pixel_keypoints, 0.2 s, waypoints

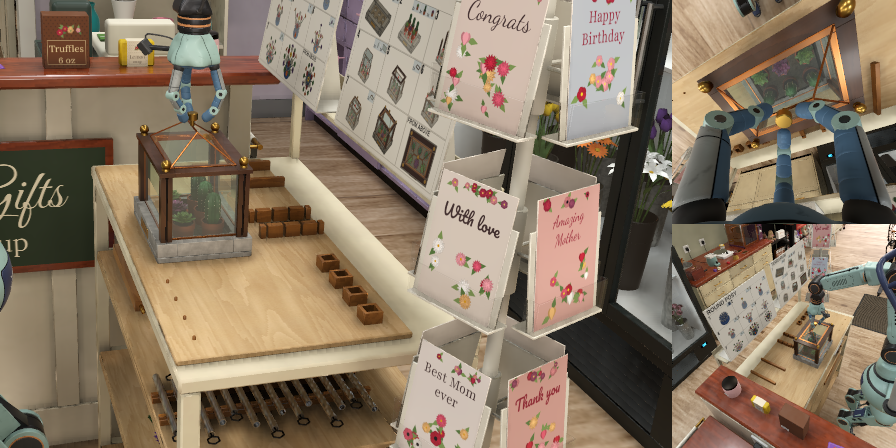R -263 -205 1797, -7 93 36, 57 -26 78, 32, tips 0 -23 146, 21 12 147, -21 12 147. Base. Camera 1617, 7 -92 -38

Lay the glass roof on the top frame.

R358229498345331496369321500t500492500i506504500m494504500 B500500500
